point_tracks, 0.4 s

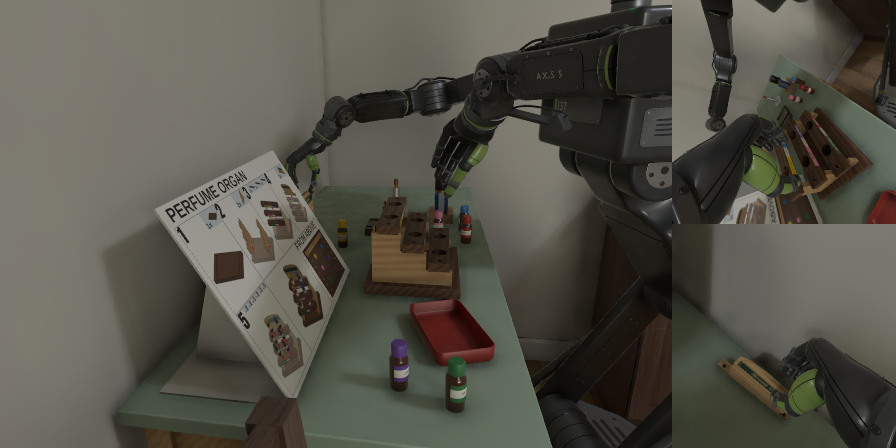R -89 -94 1205, 4 95 32, -100 1 7, 28, tips 15 25 124, 21 68 125, 4 68 125, -13 69 122, -27 71 109. L 205 -70 800, -36 83 43, -28 35 -90, 53, tips 15 -13 125, 21 -81 126, 4 -80 125, -12 -81 122, -27 -83 109. Base. Camera 1185, -4 -95 -31
0: (299.1, 142.6, 1.166)
1: (310.7, 187.5, 1.203)
2: (293.0, 187.8, 1.206)
3: (0.015, 0.025, 0.124)
4: (0.021, 0.068, 0.125)
5: (0.004, 0.068, 0.125)
6: (-0.013, 0.069, 0.122)
7: (-0.027, 0.071, 0.109)
10: (484.4, 121.1, 0.748)
11: (449.3, 189.3, 0.768)
12: (451.4, 178.4, 0.833)
13: (0.015, -0.013, 0.125)
14: (0.021, -0.081, 0.126)
15: (0.004, -0.080, 0.125)
16: (-0.012, -0.081, 0.122)
17: (-0.027, -0.083, 0.109)
base: (0.000, 0.000, 0.000)

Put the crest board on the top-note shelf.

0: (299.1, 151.4, 1.173)
1: (310.3, 195.7, 1.209)
2: (294.5, 196.2, 1.212)
3: (0.015, 0.029, 0.124)
4: (0.021, 0.064, 0.125)
5: (0.004, 0.064, 0.125)
6: (-0.013, 0.065, 0.122)
7: (-0.027, 0.066, 0.109)
10: (484.6, 121.0, 0.748)
11: (449.4, 189.2, 0.768)
12: (451.5, 178.3, 0.833)
15: (0.004, -0.081, 0.125)
